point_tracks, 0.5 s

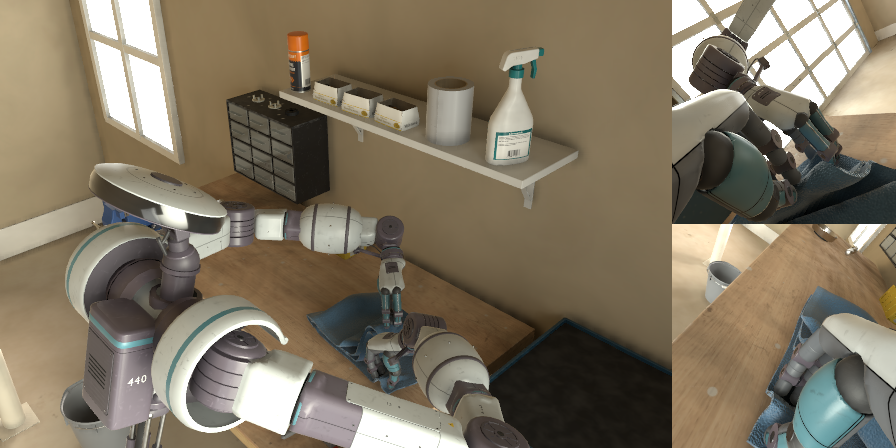R 125 402 1749, 2 85 52, -62 -40 67, 32, tips 21 29 154, 30 82 154, 6 81 154. L 149 265 1817, 5 99 15, -6 -15 99, 0, tips 20 -48 153, 33 -64 155, 6 -63 153. Camera 1255, -3 -86 -50
0: (383.1, 340.9, 1.686)
1: (388.9, 380.9, 1.731)
2: (375.8, 370.0, 1.766)
3: (0.021, 0.029, 0.154)
4: (0.030, 0.082, 0.154)
5: (0.006, 0.081, 0.154)
10: (387.6, 276.8, 1.800)
11: (389.0, 318.5, 1.827)
12: (390.0, 320.6, 1.808)
13: (0.020, -0.048, 0.153)
14: (0.033, -0.064, 0.155)
15: (0.006, -0.063, 0.153)

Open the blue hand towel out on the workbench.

0: (383.3, 341.8, 1.687)
1: (386.4, 379.7, 1.739)
2: (378.0, 372.6, 1.761)
3: (0.021, 0.040, 0.154)
4: (0.030, 0.073, 0.155)
5: (0.006, 0.072, 0.154)
10: (387.7, 276.8, 1.800)
11: (389.1, 318.4, 1.828)
12: (390.1, 320.5, 1.808)
13: (0.025, -0.081, 0.138)
14: (0.028, -0.042, 0.144)
15: (0.007, -0.054, 0.149)
